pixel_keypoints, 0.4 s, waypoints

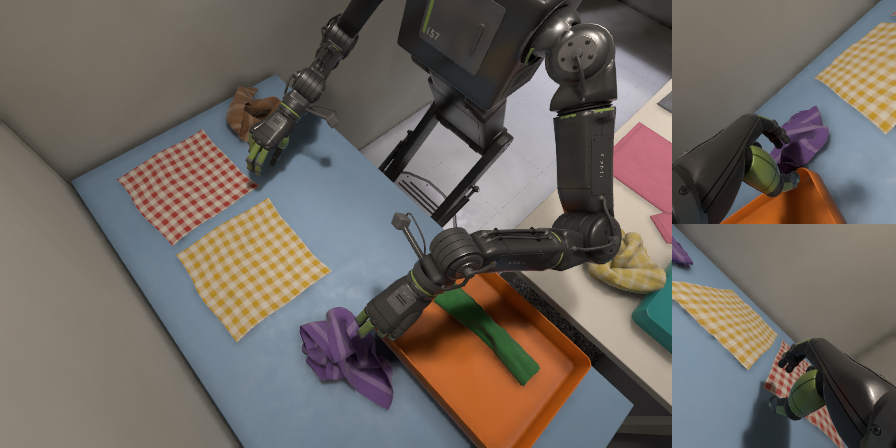R -179 -147 931, -35 65 67, -55 44 -71, 45, tips 15 17 125, 24 76 125, 6 77 125, -10 40 66, -21 39 59. L 82 180 717, -7 47 88, 80 -50 33, 45, tips 15 -17 124, 24 -77 125, 6 -77 125, -10 -40 66, -21 -39 60. Base. Camera 830, 5 -46 -88

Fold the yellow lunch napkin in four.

R400411404412453426394473441t500500500i500500500m500500500r500500500l501500500 L474561575484583560460604565t500500500i500500500m500500500r500500500l500500500
